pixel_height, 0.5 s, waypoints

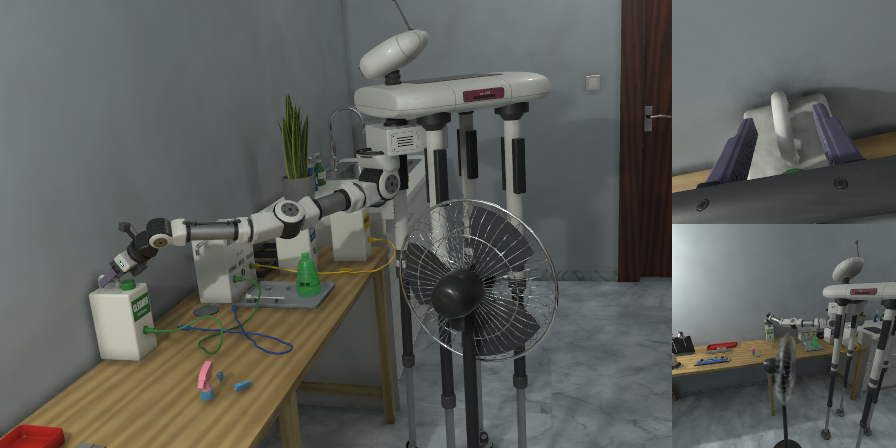R -686 556 1786, -78 58 24, 30 0 95, 54. Base. Camera 786, -2 25 97, 100 9 0

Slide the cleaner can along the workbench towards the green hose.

R110278228500500500460 B500500500
